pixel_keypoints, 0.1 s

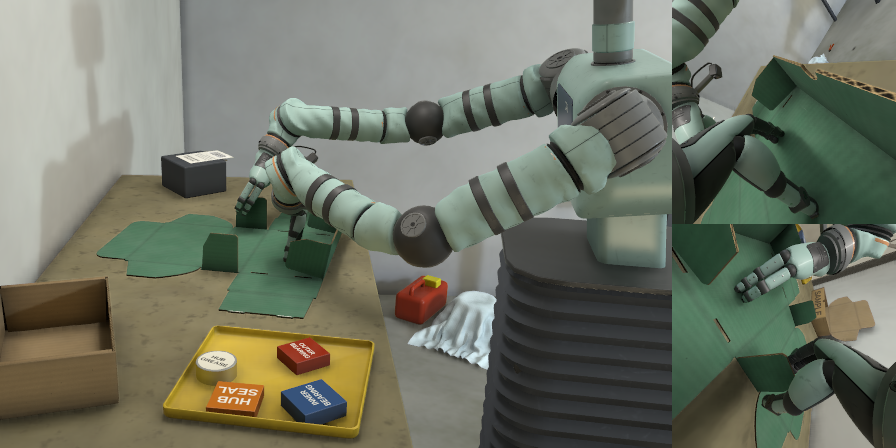R -182 -36 1530, -47 80 37, -19 32 -93, 32, tips 13 16 105, 17 60 106, 3 60 105. L -83 43 1431, -16 92 37, -11 36 -93, 81, tips 11 12 102, 17 -87 105, 2 -87 104. Base. Camera 537, 4 -94 -34

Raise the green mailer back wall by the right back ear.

R435403501412472498406481504t500505500i500494500m500495500 L464457502451558505459530499t502495501i501501500m501500501 B500500500
